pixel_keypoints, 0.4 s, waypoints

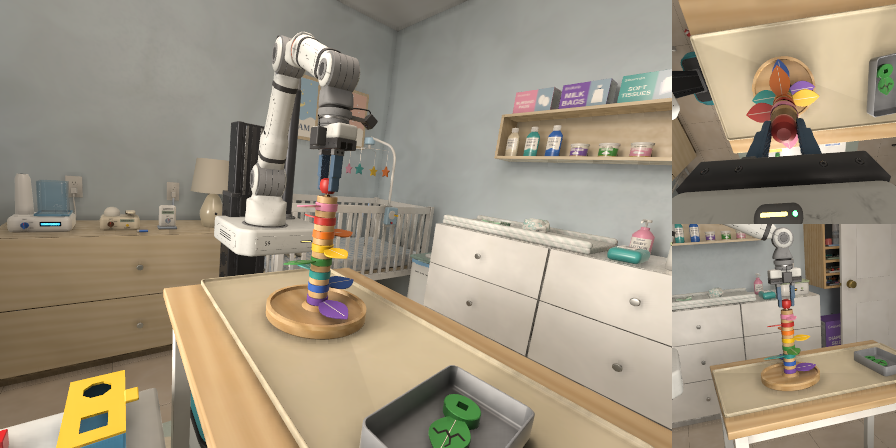R -17 -83 647, -10 98 16, 54 19 -82, 34. Base. Camera 320, 10 -98 -16

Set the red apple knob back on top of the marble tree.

R497356503494442502489442505 B500500500
